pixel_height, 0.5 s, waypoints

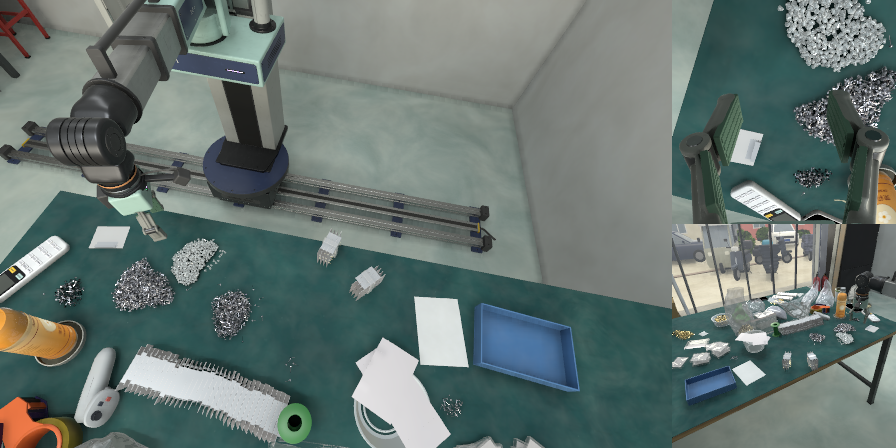R -343 573 327, -1 100 0, 36 0 -93, 62. Base. Camera 693, 6 86 50, 100 -7 0

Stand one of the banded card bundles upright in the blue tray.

R263221117501456499500
